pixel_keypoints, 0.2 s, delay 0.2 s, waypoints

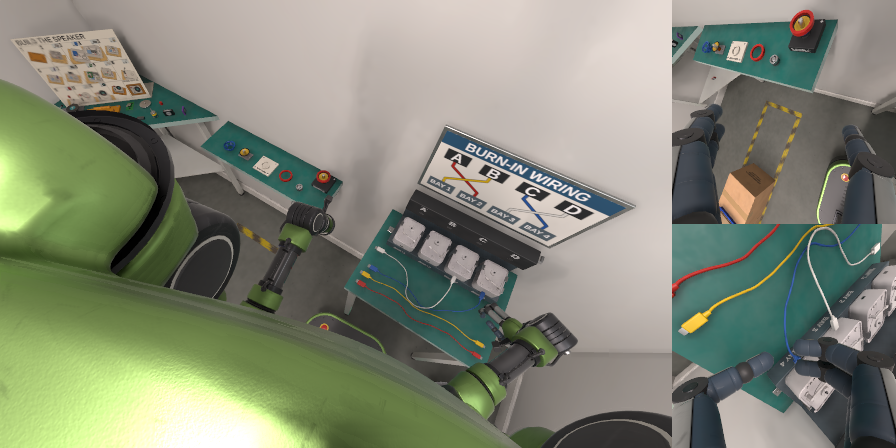R 478 299 860, -25 -10 96, -42 -88 -20, 19, tips 0 -19 129, 12 18 131, -12 18 130. L -81 -27 915, -28 -19 94, 85 41 34, 126, tips 0 75 145, 12 -74 147, -12 -74 147. Base. Camera 998, 0 -43 -90

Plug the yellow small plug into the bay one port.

R674679479649664482646646491t500500500i500500500m500501500 L483496499494500499456473500i500500500m500500500 B500500501
